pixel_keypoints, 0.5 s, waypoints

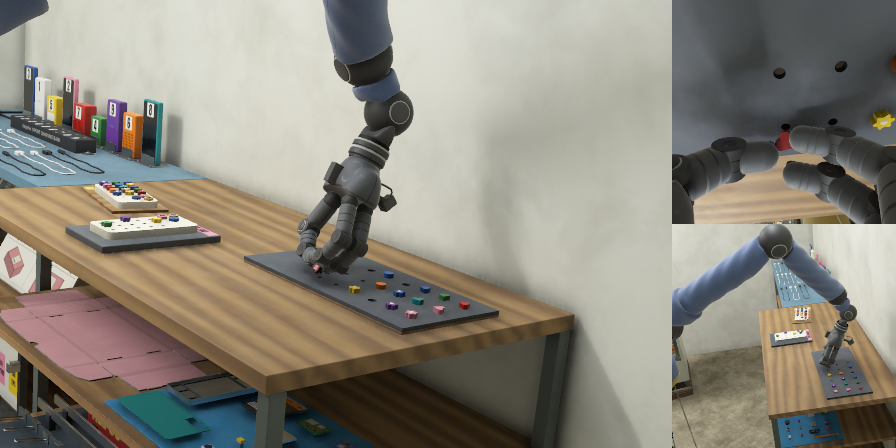R -32 63 1518, -43 90 -10, 51 15 -85, 5, tips 0 -16 159, 15 13 161, -15 10 159. Base. Camera 429, 9 -97 -22

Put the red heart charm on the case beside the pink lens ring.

R512447499475551497481555500t500502498i500497499m500501500 B500500500
